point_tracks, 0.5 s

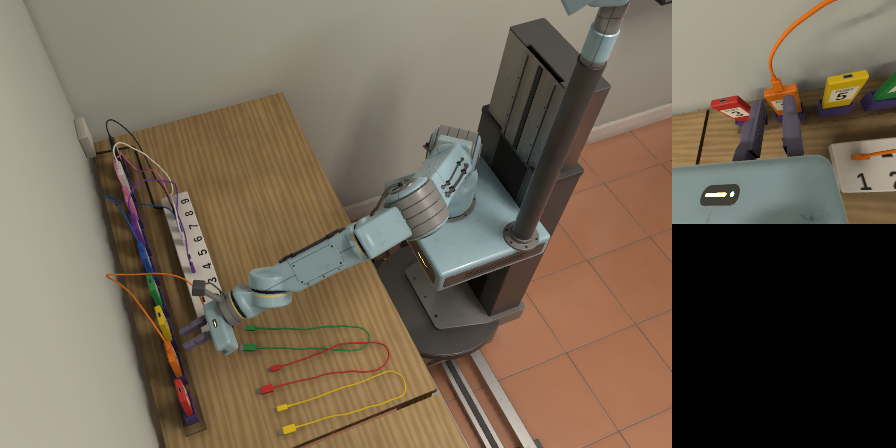R -297 218 1277, -87 49 6, -37 -74 56, 21. Base. Camera 1303, 0 -60 -80
0: (237.8, 303.5, 1.270)
1: (188.5, 341.0, 1.266)
2: (183.5, 323.9, 1.288)
base: (0.000, 0.000, 0.000)

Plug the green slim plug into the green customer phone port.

0: (250.1, 284.0, 1.272)
1: (207.5, 329.7, 1.261)
2: (201.2, 316.0, 1.290)
